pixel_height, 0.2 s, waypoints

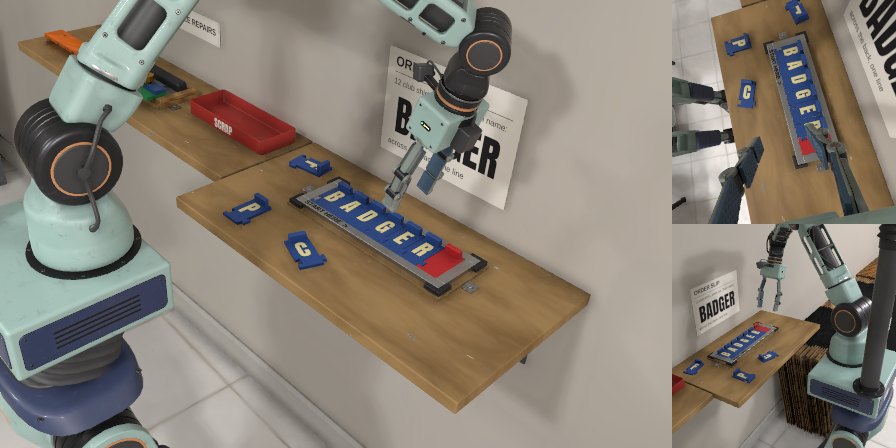R 149 586 965, -21 95 23, 72 -1 69, 70. Base. Camera 752, 3 56 83, 100 -6 0

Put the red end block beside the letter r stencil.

R407188168499500501500 B500500500
